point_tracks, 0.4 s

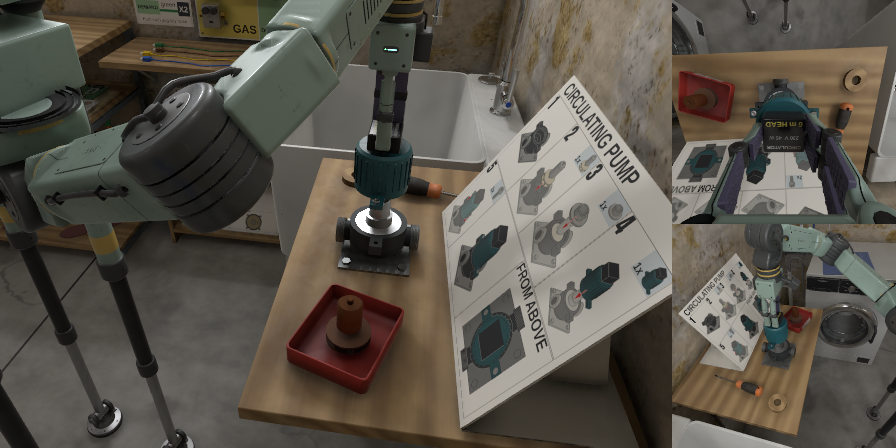R 70 -134 691, -3 80 60, 19 -58 79, 50. Base. Camera 511, 2 -80 -60
0: (393.2, 38.6, 0.619)
1: (382.1, 138.0, 0.663)
2: (387.4, 116.4, 0.719)
base: (0.000, 0.000, 0.000)

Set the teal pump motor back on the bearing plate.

0: (394.1, 42.0, 0.616)
1: (384.7, 139.8, 0.664)
2: (387.2, 121.7, 0.710)
